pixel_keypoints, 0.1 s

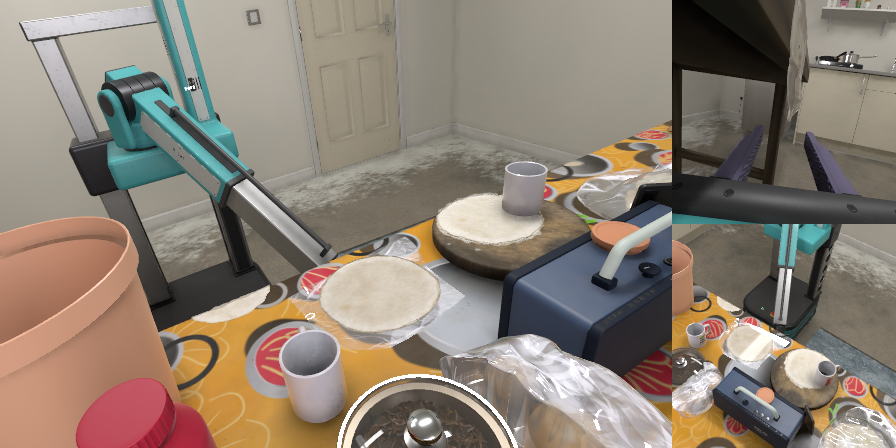R -157 290 887, -76 39 -52, -64 -31 70, 62. Camera 1246, -12 -86 -50

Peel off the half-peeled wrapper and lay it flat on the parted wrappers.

R466653493432711496415683491
